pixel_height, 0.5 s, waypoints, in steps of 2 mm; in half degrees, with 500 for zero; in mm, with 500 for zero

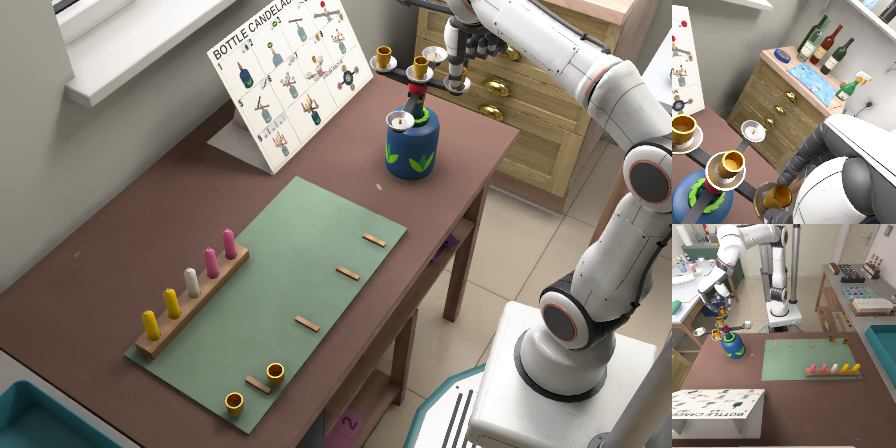R 246 875 1167, -1 100 0, 37 0 93, 15, tips 21 41 177, 22 92 178, 9 63 98, -14 59 88, -31 57 79. Camera 1934, 1 75 66, 100 -1 0

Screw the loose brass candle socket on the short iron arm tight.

R459071530500500500485t484514499i516487499m500500499r500500500l500500500
